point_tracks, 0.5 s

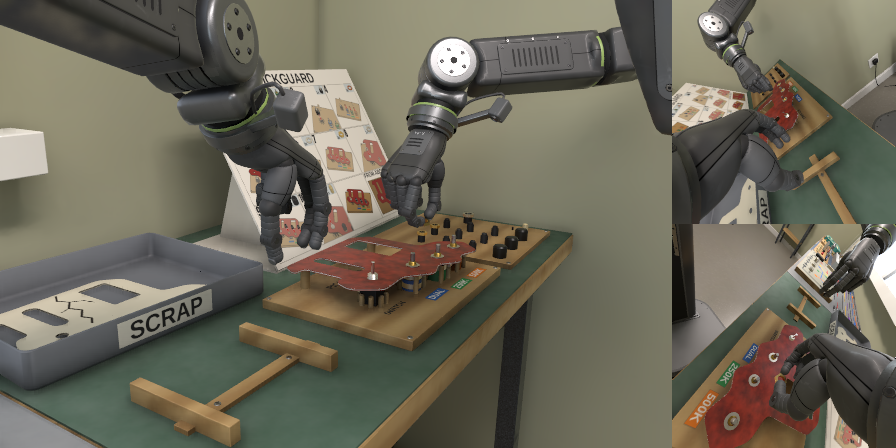R 110 0 766, 9 93 36, -62 33 -71, 4, tips 15 26 90, 16 49 92, 5 37 56, -8 35 50, -18 34 45. L -39 18 556, -1 97 26, -52 22 -82, 40, tips 13 -13 104, 20 -66 105, 6 -65 105, -8 -34 56, -18 -33 50. Base. Camera 273, 1 -96 -26
0: (417.1, 129.9, 0.723)
1: (426.2, 220.0, 0.774)
2: (416.4, 226.2, 0.757)
3: (0.015, 0.026, 0.090)
4: (0.016, 0.049, 0.092)
5: (0.005, 0.037, 0.056)
6: (-0.008, 0.035, 0.050)
7: (-0.018, 0.034, 0.045)
10: (290.5, 110.6, 0.525)
11: (272.6, 251.1, 0.531)
12: (310.3, 235.1, 0.581)
13: (0.013, -0.013, 0.104)
14: (0.020, -0.066, 0.105)
15: (0.006, -0.065, 0.105)
16: (-0.008, -0.034, 0.056)
17: (-0.018, -0.033, 0.050)
base: (0.000, 0.000, 0.000)

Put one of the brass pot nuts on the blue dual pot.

0: (414.3, 144.9, 0.704)
1: (410.1, 243.2, 0.737)
2: (411.6, 247.1, 0.717)
3: (0.015, 0.029, 0.089)
4: (0.016, 0.045, 0.090)
7: (-0.017, 0.034, 0.044)
10: (290.2, 110.7, 0.525)
11: (272.3, 251.1, 0.532)
12: (309.9, 235.1, 0.581)
14: (0.020, -0.065, 0.105)
15: (0.005, -0.066, 0.105)
16: (-0.009, -0.034, 0.056)
17: (-0.017, -0.033, 0.050)
